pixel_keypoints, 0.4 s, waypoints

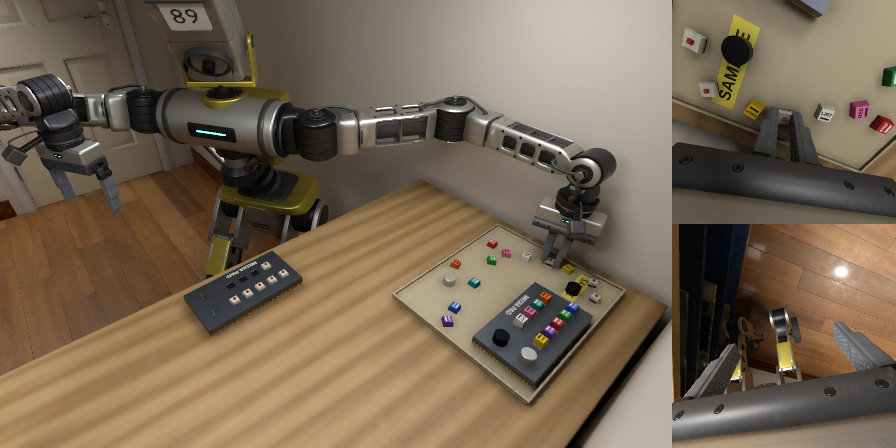R -496 -52 787, 0 80 60, -95 -19 26, 110. L 450 69 807, 0 80 59, -79 -36 50, 14. Base. Camera 563, 0 -80 -59

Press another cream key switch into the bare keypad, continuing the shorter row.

R232379500 L736468487708537486722545490
